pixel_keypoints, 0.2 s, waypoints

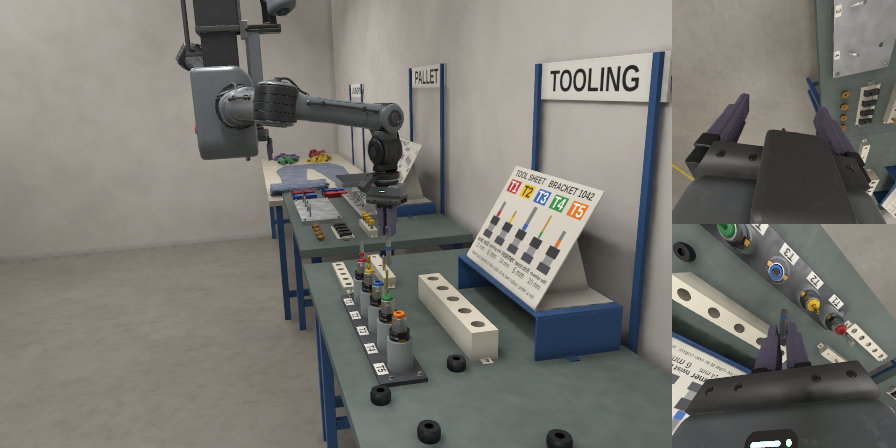R 134 16 1393, 6 97 25, -85 -8 52, 13. L -337 -290 2352, 6 97 25, 96 1 -26, 94. Base. Camera 1446, -5 -97 -25

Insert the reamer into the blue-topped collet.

R542444473547515476540513471 L420359500435400500411400500 B500500500
